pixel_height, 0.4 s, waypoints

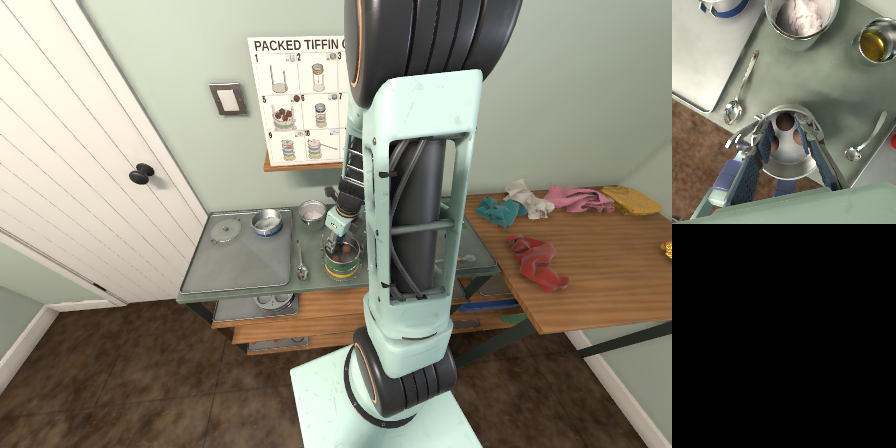R 0 585 444, -16 98 13, 64 0 77, 38. Base. Head -20 48. Camera 688, 0 74 67, 100 0 0

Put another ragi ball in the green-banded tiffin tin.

R342222148496489492506 B500500500
